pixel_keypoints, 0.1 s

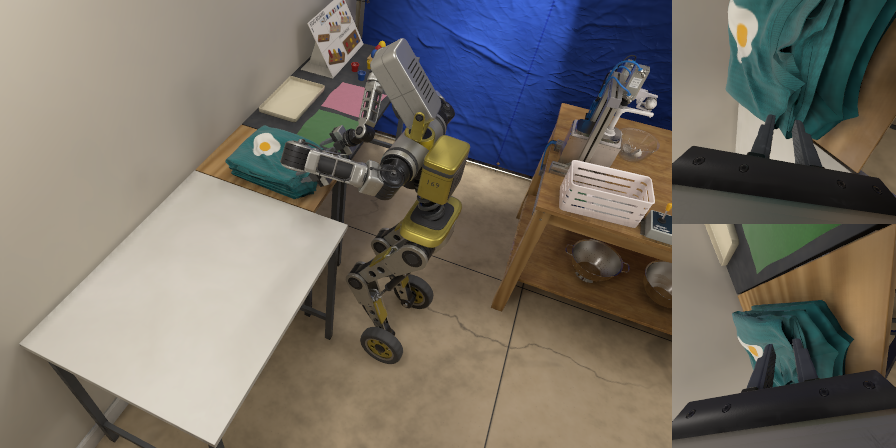R -43 -316 2045, -74 15 66, 52 75 41, 25. L -132 -184 1923, -74 15 66, 52 75 41, 25. Base. Camera 1385, 4 -68 -73

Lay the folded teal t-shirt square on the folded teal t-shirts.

R509370501485376501491389501 L485416499466433499460420500 B500500500
